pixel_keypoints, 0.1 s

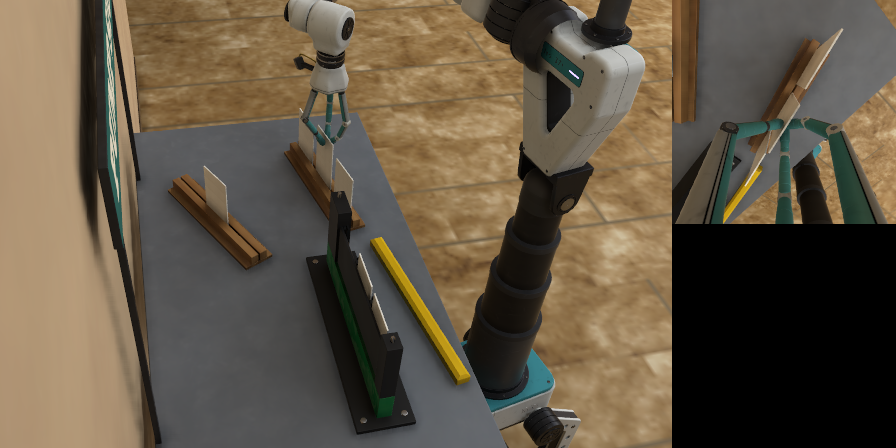R -23 -191 1728, -5 74 68, 91 -25 34, 0, tips 0 -7 199, 4 4 199, -4 4 199. Base. Camera 1174, 5 -73 -68

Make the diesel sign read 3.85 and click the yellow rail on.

R493277479482349478497345482t500517493i483485491m516485491 B500500500
